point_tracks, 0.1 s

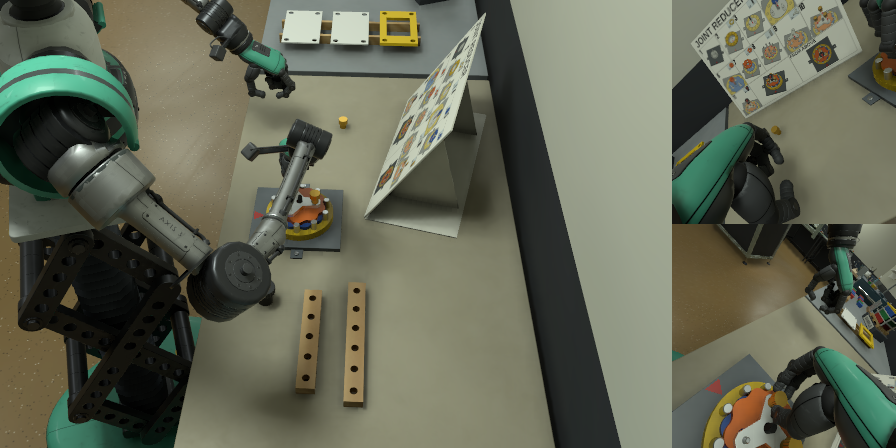R -87 -84 1435, -1 68 73, -23 -71 66, 13, tips 14 32 124, 24 60 125, 6 59 125, -10 41 59, -21 40 53. L -144 -280 1599, 1 70 72, -100 -3 3, 11, tips 17 -28 106, 17 -66 108, 6 -44 74, -10 -40 66, -21 -39 59. Base. Camera 1051, 0 -70 -72
0: (289.8, 134.8, 1.348)
1: (293.3, 186.7, 1.425)
2: (290.2, 175.7, 1.446)
3: (0.014, 0.032, 0.124)
4: (0.024, 0.060, 0.125)
5: (0.006, 0.059, 0.125)
6: (-0.010, 0.041, 0.059)
7: (-0.021, 0.040, 0.053)
10: (266.2, 50.8, 1.513)
11: (263.3, 97.5, 1.600)
12: (277.2, 97.7, 1.599)
13: (0.017, -0.028, 0.106)
14: (0.017, -0.066, 0.108)
15: (0.006, -0.044, 0.074)
16: (-0.010, -0.040, 0.066)
17: (-0.021, -0.039, 0.059)
base: (0.000, 0.000, 0.000)

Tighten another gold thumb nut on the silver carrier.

0: (288.4, 134.6, 1.349)
1: (290.1, 184.4, 1.430)
2: (292.9, 177.5, 1.443)
3: (0.017, 0.042, 0.121)
4: (0.023, 0.056, 0.124)
5: (0.006, 0.056, 0.123)
6: (-0.010, 0.042, 0.057)
7: (-0.021, 0.041, 0.052)
10: (266.3, 50.8, 1.514)
11: (263.4, 97.4, 1.600)
12: (277.2, 97.7, 1.599)
13: (0.018, -0.028, 0.106)
14: (0.018, -0.066, 0.107)
